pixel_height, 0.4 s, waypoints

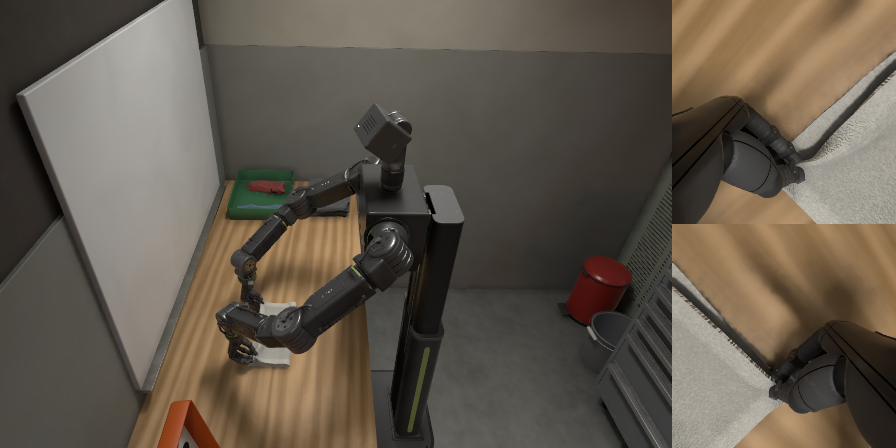R -251 1222 1167, 66 75 7, -74 66 -8, 0, tips 12 36 104, 19 43 106, 3 44 107, -11 39 102, -24 40 92. L -248 1222 937, 66 75 -3, 75 -66 -3, 0, tips 14 -28 105, 18 -40 105, 3 -39 106, -11 -38 102, -23 -40 92. Base. Camera 1254, 1 59 81, 100 -2 0

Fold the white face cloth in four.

R260303031500500500500t507536476i496475486m501486491r500500500l500501500 L251354030500500500500t504460477i496521487m502512493r500500500l500500500
